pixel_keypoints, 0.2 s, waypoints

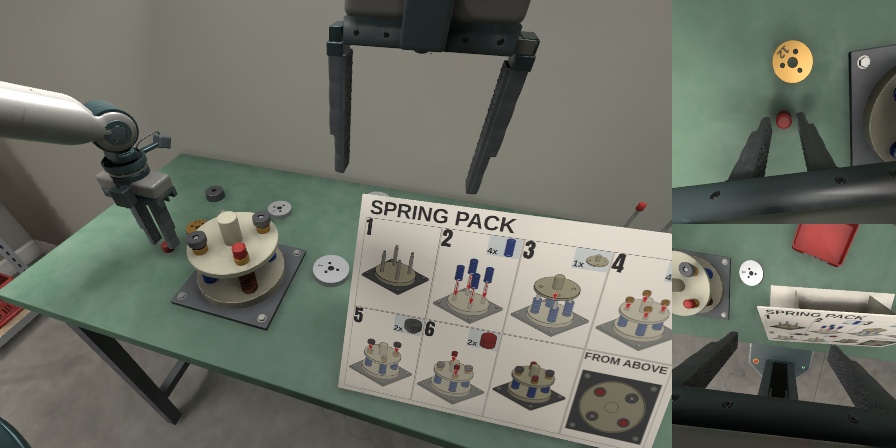R 74 -60 343, 0 75 66, 96 19 -22, 128. L -375 34 698, 0 75 66, 96 19 -22, 36. Base. Head 17 41. Camera 521, 0 -75 -66

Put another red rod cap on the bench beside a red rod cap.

R588227498502400499640432499 L294417437330495443308489444 B500500500
